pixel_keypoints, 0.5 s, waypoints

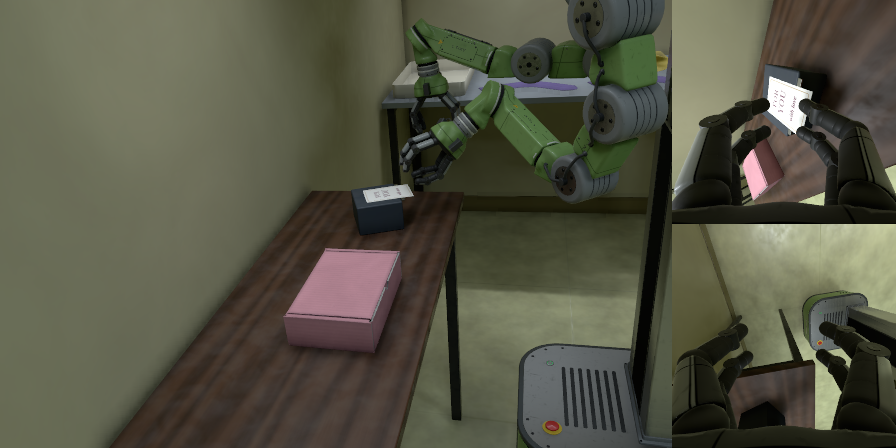R 290 -280 1732, 23 89 39, 90 -3 -44, 79, tips 19 -48 146, 18 47 147, -18 47 147, -18 -47 146. L 185 -130 1475, -73 62 27, 66 57 48, 32, tips 19 24 147, 18 -24 146, -18 -24 147, -18 24 147. Base. Camera 673, -12 -89 -44

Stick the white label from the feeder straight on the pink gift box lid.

R593291500t500500500i500500500m500500500r500500500 L624378505588433496578413501i500500500m500500500r500500500
